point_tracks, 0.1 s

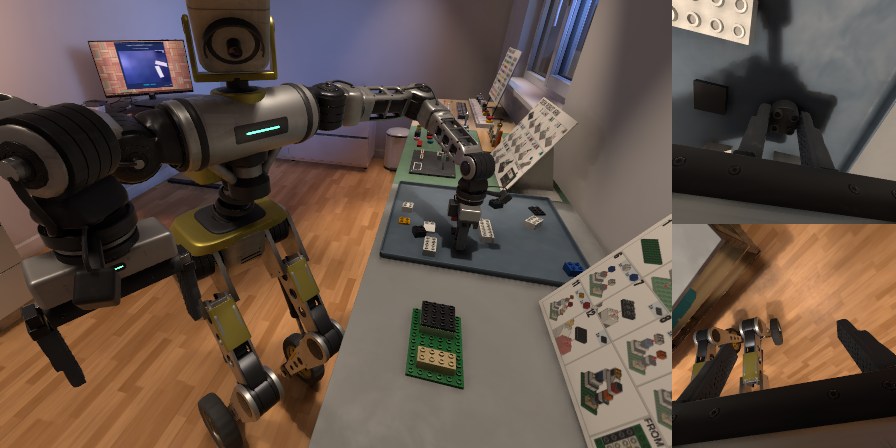R -213 122 366, -1 86 51, -70 36 -61, 110. L 327 45 892, -1 86 52, -24 50 -83, 30. Base. Camera 520, 1 -86 -51
0: (99.9, 244.5, 0.305)
1: (195.9, 305.2, 0.406)
2: (67.4, 373.7, 0.327)
10: (468.2, 199.6, 0.830)
11: (459.3, 245.4, 0.871)
12: (458.1, 235.1, 0.913)
base: (0.000, 0.000, 0.000)

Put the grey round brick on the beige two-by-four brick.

10: (469.3, 195.2, 0.824)
11: (460.1, 240.4, 0.869)
12: (459.1, 232.4, 0.902)
